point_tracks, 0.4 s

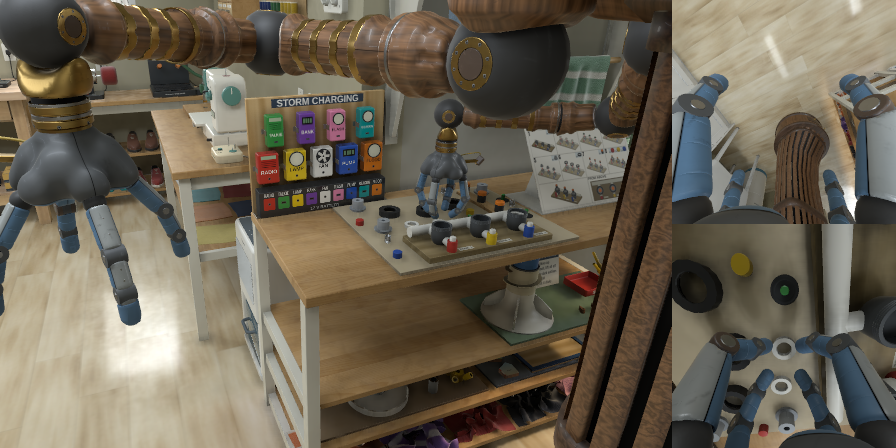R 308 -43 1516, 0 91 41, -53 35 -77, 52, tips 0 -36 179, 36 0 179, 0 36 179, -36 0 179. L -294 59 629, 0 91 41, -65 -31 69, 195, tips 0 110 179, 110 0 179, 0 -110 179, -110 0 179. Camera 639, 0 -91 -41
0: (442.9, 169.6, 1.467)
1: (443.8, 204.5, 1.544)
2: (434.6, 212.4, 1.488)
3: (0.000, -0.036, 0.179)
4: (0.036, 0.000, 0.179)
5: (0.000, 0.036, 0.179)
6: (-0.036, 0.000, 0.179)
10: (75.3, 178.2, 0.581)
11: (69.7, 241.8, 0.704)
12: (127.9, 308.2, 0.555)
13: (0.000, 0.110, 0.179)
14: (0.110, 0.000, 0.179)
15: (0.000, -0.110, 0.179)
16: (-0.110, 0.000, 0.179)

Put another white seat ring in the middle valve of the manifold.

0: (442.2, 175.7, 1.475)
1: (443.2, 210.1, 1.552)
2: (433.9, 218.2, 1.496)
10: (75.4, 178.2, 0.581)
11: (69.8, 241.8, 0.704)
12: (127.9, 308.1, 0.555)
